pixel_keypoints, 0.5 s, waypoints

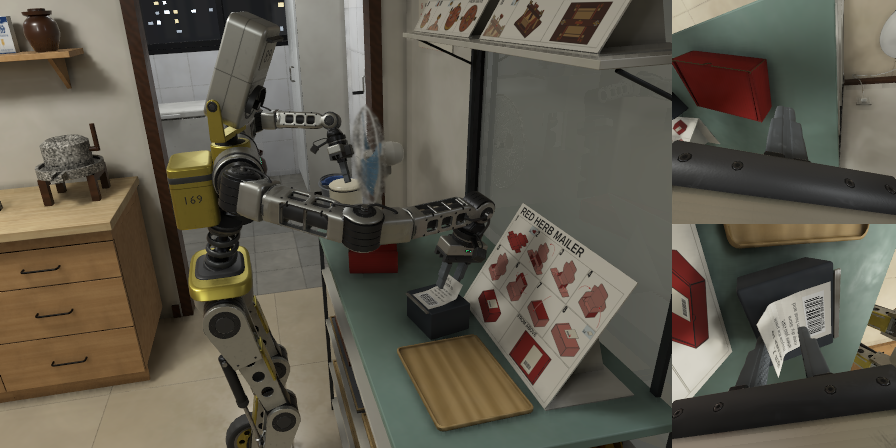R 275 144 1272, -23 87 43, -91 -4 -41, 33. L 39 -156 1804, 27 96 3, 33 -12 94, 0. Base. Camera 754, -6 -92 -39

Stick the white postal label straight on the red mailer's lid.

R629526504619589501607589507 B500500500
